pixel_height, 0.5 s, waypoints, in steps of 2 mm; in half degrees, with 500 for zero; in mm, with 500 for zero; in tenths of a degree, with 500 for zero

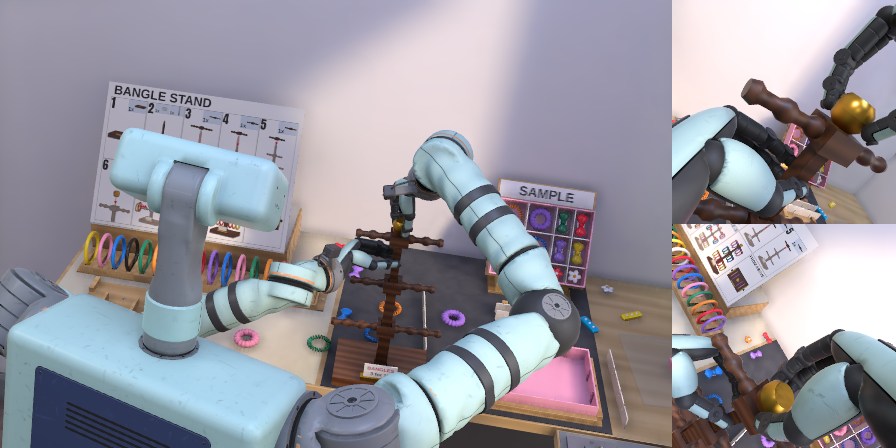R 176 741 1180, 0 100 0, -20 0 98, 24, tips 12 20 104, 18 57 106, 3 56 105. L 173 810 1183, 99 11 3, 3 1 -100, 7, tips 12 -28 104, 18 -47 105, 2 -48 105. Base. Camera 1801, 5 53 84, 100 -9 0

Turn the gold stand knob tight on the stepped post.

R401225530500500500480t502523493i499483495m500491497 L393258495500500500493t503464479i498526484m503515491 B500500500
